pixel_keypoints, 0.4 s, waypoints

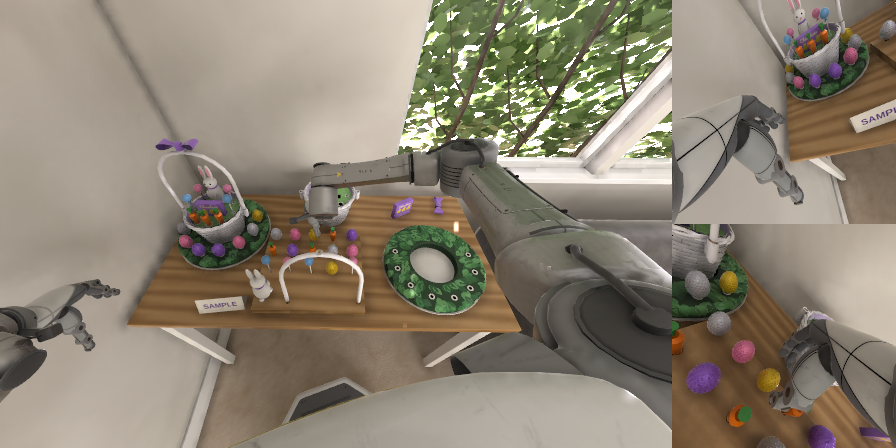R -80 8 813, 0 66 75, -29 -72 63, 59, tips 12 13 134, 26 89 135, 6 89 135, -11 43 72. L -542 215 527, 0 65 76, 30 72 -62, 104, tips 9 10 133, 25 -112 135, 6 -113 135, -11 -113 131. Base. Head -17 49. Camera 724, 0 -66 -75

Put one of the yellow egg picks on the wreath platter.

R475472521479517523475497514t501507500i500493500m500493500r500500500 L219604500257678499275600500 B500500500 E501500
